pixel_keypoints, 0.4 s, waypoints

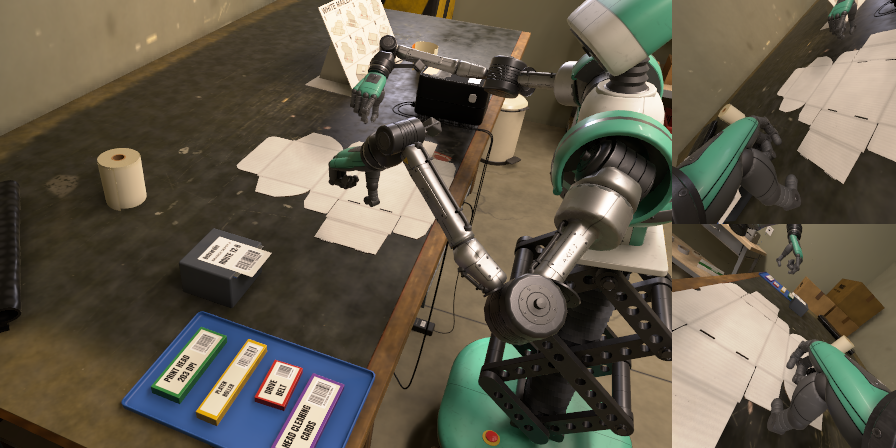R 89 -277 1549, -16 92 37, -38 29 -88, 31, tips 16 14 111, 16 77 108, 6 44 75, -10 40 66, -21 39 60. L 38 -58 1099, -7 75 66, 62 55 -56, 32, tips 17 -14 111, 16 -77 109, 6 -44 75, -10 -40 66, -22 -39 60. Base. Camera 748, 5 -81 -59

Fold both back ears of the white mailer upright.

R538291504533354502528357507t500507495i500498500m500500499r500501499l500500500 L510378547510460549502438548t500496495i501505498m500500499r500500500l501500499 B500500500
